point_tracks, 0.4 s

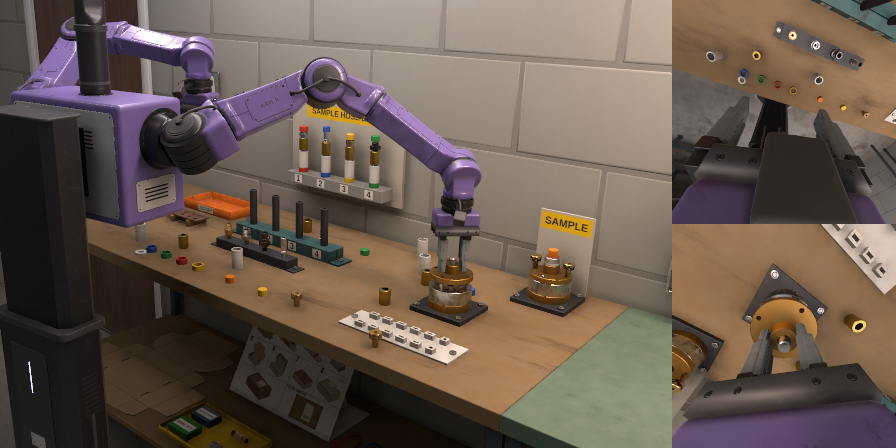R 253 89 1543, -2 95 30, -100 0 -9, 35. L -339 -207 1777, -2 95 30, 85 18 -50, 94. Base. Camera 646, 2 -95 -30
0: (455.3, 211.1, 1.507)
1: (463.4, 263.9, 1.546)
2: (438.8, 264.1, 1.540)
10: (197.8, 92.0, 1.741)
11: (216.9, 143.1, 1.748)
12: (182.6, 137.8, 1.805)
base: (0.000, 0.000, 0.000)

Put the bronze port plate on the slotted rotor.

0: (455.1, 213.5, 1.509)
1: (461.0, 266.2, 1.547)
2: (441.1, 266.5, 1.542)
10: (197.4, 91.9, 1.740)
11: (216.5, 143.0, 1.748)
12: (182.2, 137.7, 1.805)
